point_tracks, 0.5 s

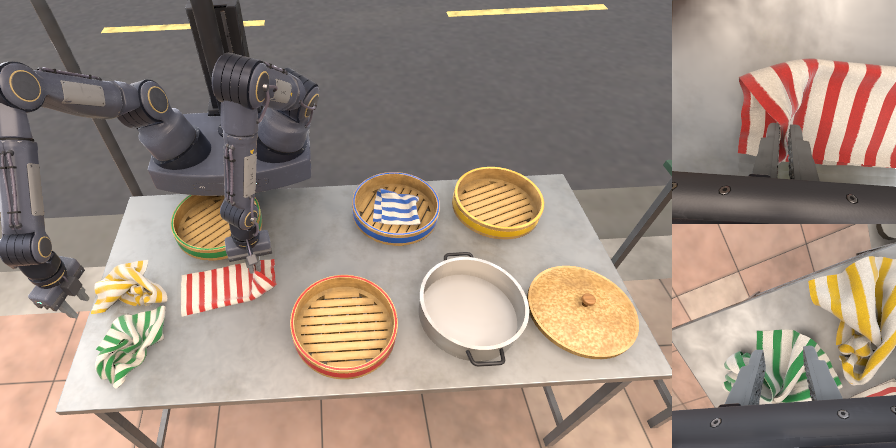R -613 192 1063, 2 64 76, 21 -75 63, 36. L -222 119 1225, 2 66 75, -97 19 -14, 8. Base. Camera 1796, -2 -65 -76
0: (51.0, 276.0, 0.971)
1: (69.6, 314.5, 1.045)
2: (83.2, 293.9, 1.081)
10: (246.0, 238.8, 1.134)
11: (248.4, 267.6, 1.223)
12: (258.8, 265.5, 1.227)
base: (0.000, 0.000, 0.000)

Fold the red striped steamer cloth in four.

0: (51.0, 276.1, 0.971)
1: (69.5, 314.5, 1.045)
2: (83.2, 294.0, 1.081)
10: (256.5, 244.8, 1.161)
11: (258.6, 272.5, 1.250)
12: (267.7, 270.6, 1.253)
